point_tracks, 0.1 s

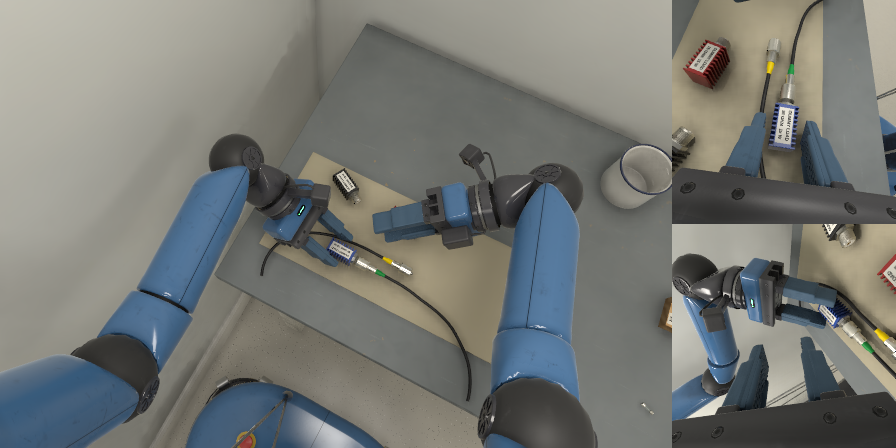R 74 5 778, -91 20 37, 42 28 86, 36. L -1 37 877, 61 55 57, -49 82 -27, 38. Base. Camera 871, 0 -31 -95
0: (470.1, 208.6, 0.734)
1: (379.7, 220.7, 0.754)
2: (392.8, 231.5, 0.802)
10: (285.2, 203.1, 0.809)
11: (325.4, 261.1, 0.869)
12: (343.3, 230.9, 0.885)
base: (0.000, 0.000, 0.000)

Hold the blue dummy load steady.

0: (470.1, 208.6, 0.734)
1: (379.6, 220.6, 0.754)
2: (392.7, 231.5, 0.802)
10: (286.1, 204.5, 0.812)
11: (326.1, 262.2, 0.872)
12: (344.0, 231.8, 0.888)
